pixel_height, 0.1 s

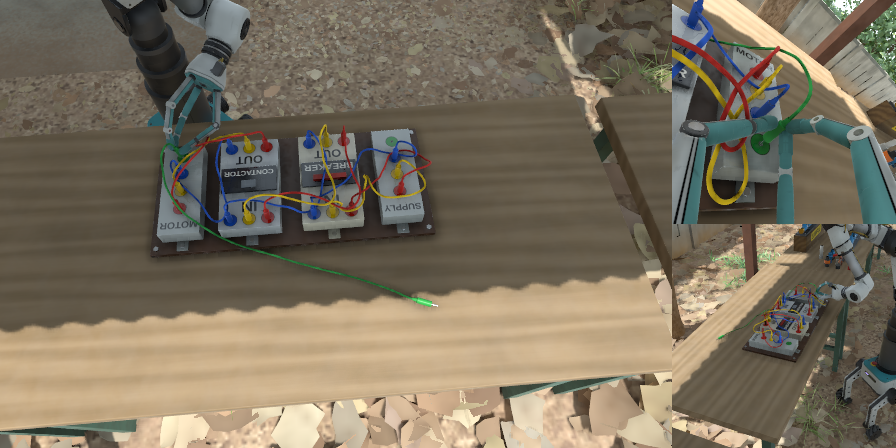R -350 790 572, -38 35 -85, -92 -22 32, 6, tips 0 -14 199, 5 6 199, -5 5 197. Base. Camera 876, -2 90 44, 100 2 0

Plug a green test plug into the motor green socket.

R177145083500500500496t500515495i484488492m514490494 B500500500
